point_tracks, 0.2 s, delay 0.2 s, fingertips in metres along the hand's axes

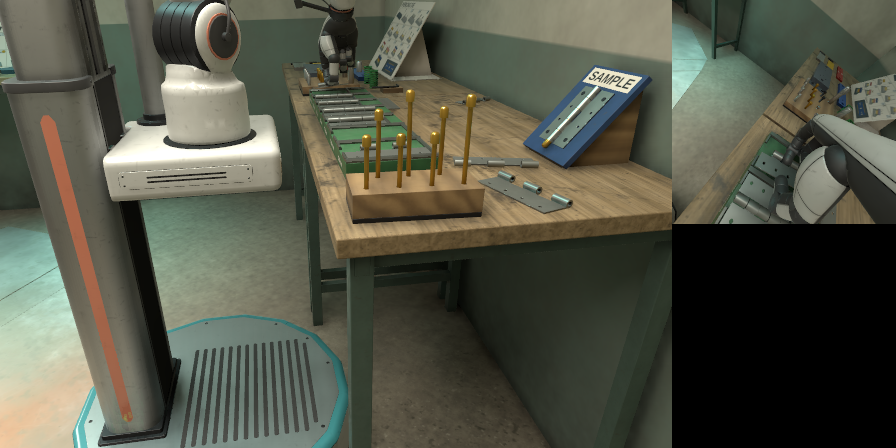R -14 -388 1356, 3 96 27, -14 -26 95, 10, tips 25 44 155, 25 87 157, 9 64 89, -14 61 79, -31 59 72. Base. Camera 1118, -2 -90 -43
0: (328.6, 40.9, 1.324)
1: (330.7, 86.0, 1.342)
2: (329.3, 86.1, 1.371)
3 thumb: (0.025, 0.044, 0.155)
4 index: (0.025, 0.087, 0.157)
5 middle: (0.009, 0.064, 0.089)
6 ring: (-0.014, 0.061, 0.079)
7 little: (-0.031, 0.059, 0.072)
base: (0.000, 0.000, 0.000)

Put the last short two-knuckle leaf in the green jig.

0: (328.6, 42.3, 1.325)
1: (330.1, 87.4, 1.348)
2: (329.2, 87.4, 1.367)
3 thumb: (0.026, 0.056, 0.150)
4 index: (0.027, 0.076, 0.152)
